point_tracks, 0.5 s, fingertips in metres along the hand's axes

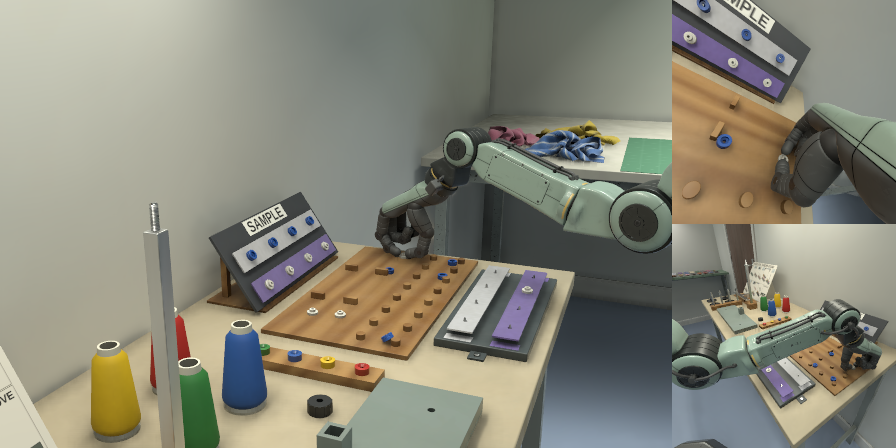R 132 65 1421, 1 96 28, -78 -17 60, 3, tips 22 38 130, 24 68 132, 8 53 89, -13 49 79. Camera 1272, -1 -96 -28
0: (402.8, 197.3, 1.387)
1: (406.6, 257.2, 1.414)
2: (396.8, 254.8, 1.428)
3 thumb: (0.022, 0.038, 0.130)
4 index: (0.024, 0.068, 0.132)
5 middle: (0.008, 0.053, 0.089)
6 ring: (-0.013, 0.049, 0.079)

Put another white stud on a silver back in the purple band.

0: (405.7, 185.8, 1.377)
1: (408.8, 246.2, 1.404)
2: (400.3, 244.2, 1.417)
3 thumb: (0.022, 0.042, 0.127)
4 index: (0.025, 0.063, 0.129)
5 middle: (0.008, 0.052, 0.082)
6 ring: (-0.013, 0.049, 0.073)
